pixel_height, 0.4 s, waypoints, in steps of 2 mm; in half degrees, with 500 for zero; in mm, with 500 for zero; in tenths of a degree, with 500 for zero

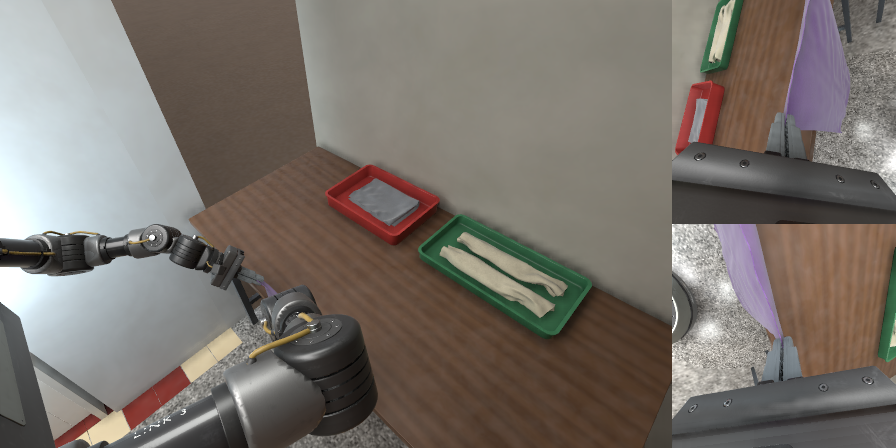R -83 797 404, 30 92 27, 67 -40 62, 2. L -297 799 633, 75 66 1, -57 66 -49, 2. Base. Camera 1755, -6 68 73, 100 9 0

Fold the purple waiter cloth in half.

R341346468504500495498 L269277467500501499498 B499500500
